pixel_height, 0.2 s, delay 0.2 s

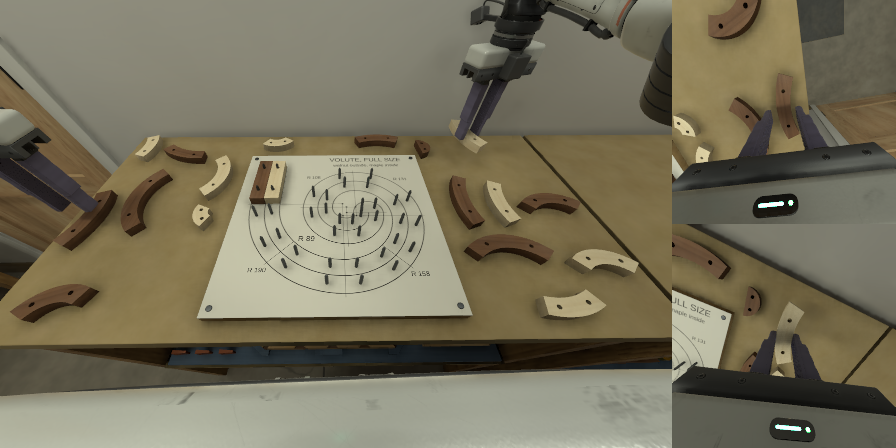R 314 293 496, 2 100 -4, 96 0 28, 29. L -494 312 284, 0 100 0, -100 0 3, 44. Base. Head -2 53. Camera 366, 0 80 60, 100 0 0

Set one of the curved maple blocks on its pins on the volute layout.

R463129090499440500488 L072202053 B500500500
